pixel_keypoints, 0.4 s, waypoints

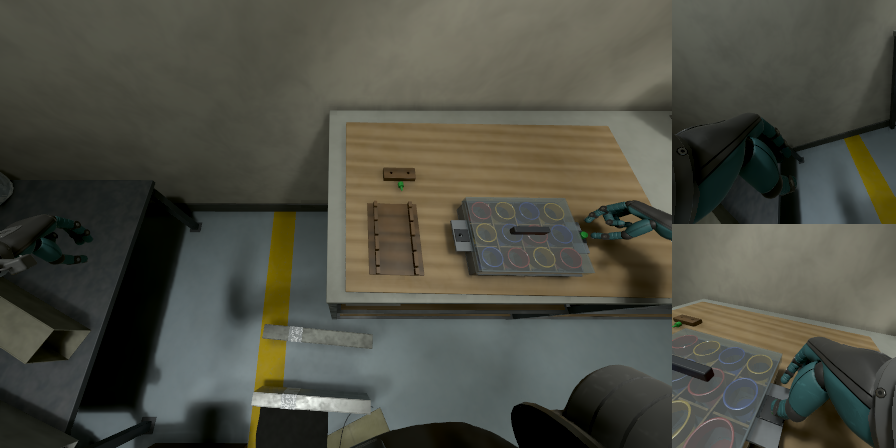R 663 8 649, -45 34 83, 2 -92 39, 15, tips 15 25 124, 15 68 125, 7 43 74, -10 40 66. L -525 50 521, 0 41 91, 33 86 -38, 27, tips 15 -26 124, 23 -68 125, 6 -68 125, -10 -40 66. Base. Camera 697, 0 -40 -91

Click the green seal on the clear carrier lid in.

R821471492757511502752492502t500500500i499500500m500500500r500500500 L178500500245553498247518502t500500500i500500500m500500500r500500500 B500500500
